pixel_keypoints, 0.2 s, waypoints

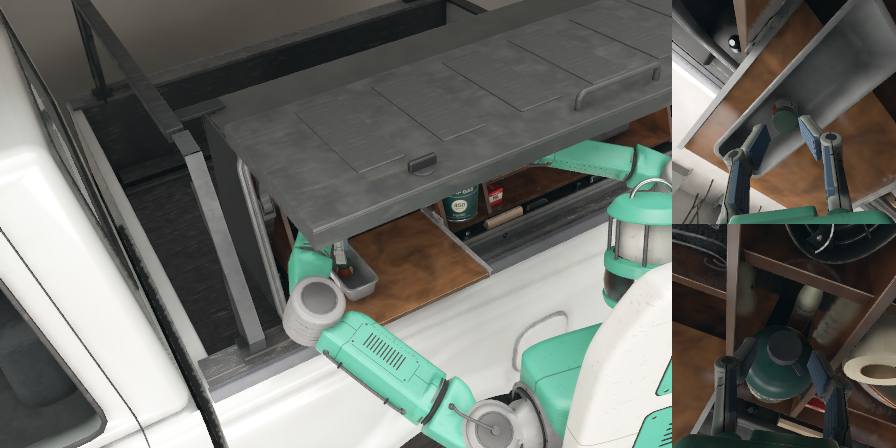R 311 -154 1738, -45 8 89, 79 -44 43, 57. L 14 65 1626, 9 78 62, 9 -63 77, 35. Base. Camera 1128, -9 -78 -62

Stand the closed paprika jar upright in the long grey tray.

R669402484620429480653400490 L504473482511516492508557473 B500500500
